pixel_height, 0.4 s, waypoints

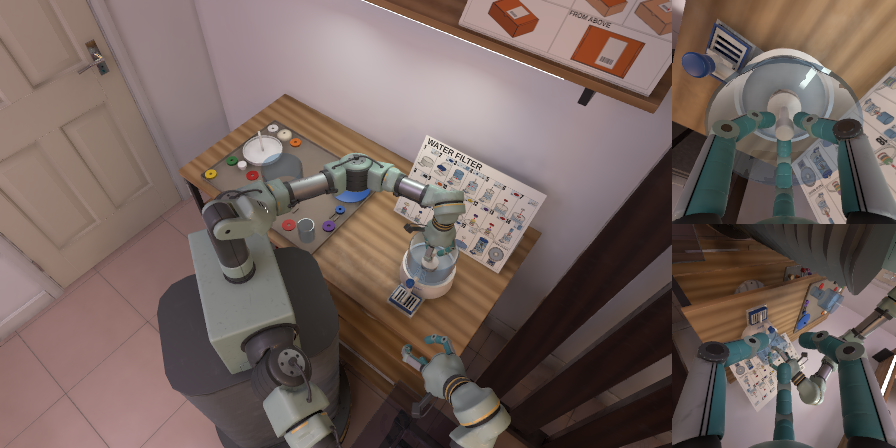R 177 969 346, -28 64 71, -23 -77 60, 40, tips 0 -28 147, 24 14 147, -24 14 147. L 278 1126 708, -1 100 0, -42 -1 91, 25, tips 0 21 146, 17 -10 146, -18 -10 145. Base. Camera 1268, -1 81 59, 100 2 0

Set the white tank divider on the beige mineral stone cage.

R420350299500500500500t500499501i500500500m499500500 L433245174500500500504t500501500i502499501m498499501 B500500500
